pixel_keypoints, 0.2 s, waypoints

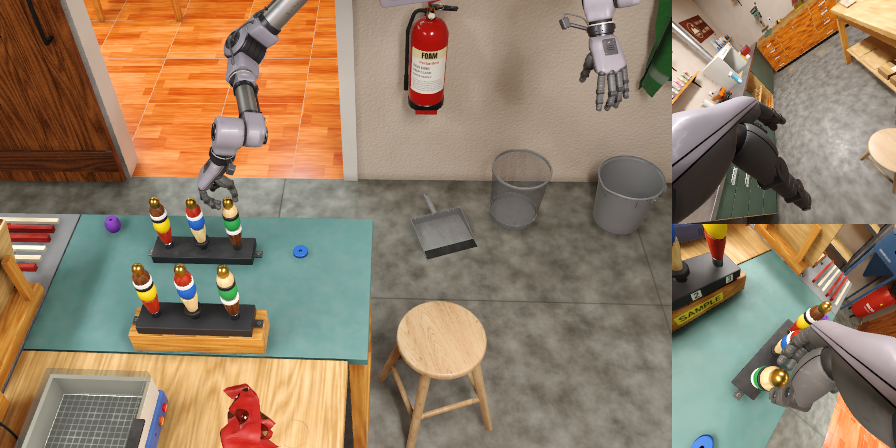R -292 -60 1792, 35 62 70, -93 28 21, 34, tips 14 21 124, 23 70 125, 5 71 125, -12 42 60, -27 39 54. L 641 -330 1692, 4 68 73, -19 -72 67, 96, tips 15 12 123, 26 -105 124, 5 -106 125, -16 -106 122, -40 -102 103. Base. Camera 1482, -5 -68 -73

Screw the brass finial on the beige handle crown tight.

R369426493398457504383473495t501501500i500500500m500500500r500499504l500499503 L766240500 B500500500
